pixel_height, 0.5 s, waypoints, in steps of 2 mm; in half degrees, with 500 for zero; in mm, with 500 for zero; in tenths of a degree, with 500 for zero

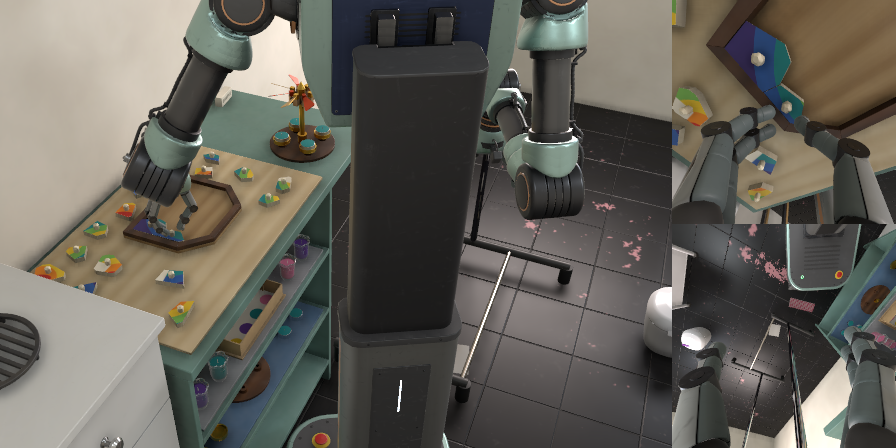R 324 987 1355, 0 100 0, -99 0 -10, 126, tips 0 -75 146, 12 74 147, -12 74 147. L -354 1092 1331, -8 99 -8, 89 10 44, 20, tips 0 20 145, 12 -18 147, -12 -16 146. Base. Camera 1955, 1 63 78, 100 -1 0

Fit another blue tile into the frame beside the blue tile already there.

R481183484500500500500 L170258435500455492499t500499500i500499500m500499501 B500500500
